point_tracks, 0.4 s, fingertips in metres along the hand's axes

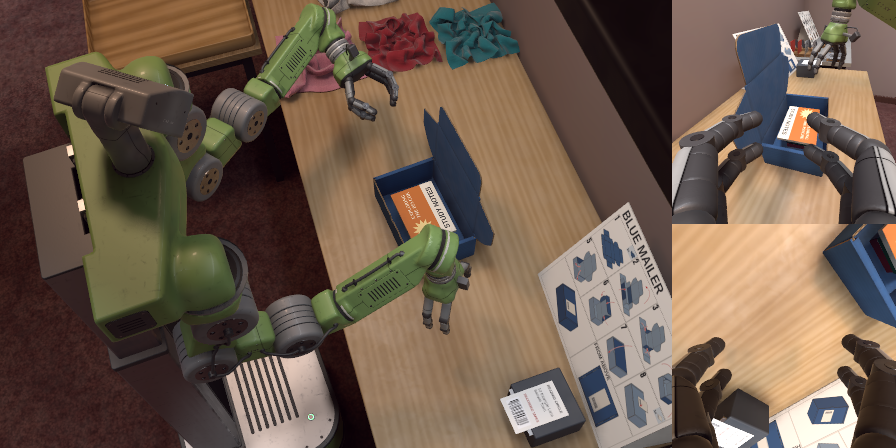R 235 156 1619, 22 44 87, 39 -86 33, 116, tips 19 -66 146, 18 66 147, -18 66 147, -18 -66 147. L 106 -271 1773, 60 79 -14, -80 58 -15, 43, tips 19 30 147, 18 -29 146, -18 -30 147, -18 30 146. Base. Camera 2398, -9 -50 -86
0: (441.4, 275.6, 1.515)
1: (436.1, 326.6, 1.597)
2: (458.2, 268.8, 1.642)
3 thumb: (0.019, -0.066, 0.146)
4 index: (0.018, 0.066, 0.147)
5 middle: (-0.018, 0.066, 0.147)
6 ring: (-0.018, -0.066, 0.147)
10: (349.6, 65.1, 1.790)
11: (370.1, 112.5, 1.768)
12: (391.8, 97.3, 1.778)
13 thumb: (0.019, 0.030, 0.147)
14 index: (0.018, -0.029, 0.146)
15 middle: (-0.018, -0.030, 0.147)
16 ring: (-0.018, 0.030, 0.146)
base: (0.000, 0.000, 0.000)

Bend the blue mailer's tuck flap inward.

0: (440.9, 277.6, 1.512)
1: (437.8, 329.3, 1.592)
2: (456.1, 270.1, 1.640)
10: (349.7, 65.1, 1.790)
11: (370.2, 112.5, 1.768)
12: (392.0, 97.2, 1.778)
14 index: (0.018, -0.030, 0.146)
15 middle: (-0.018, -0.030, 0.146)
16 ring: (-0.018, 0.031, 0.146)
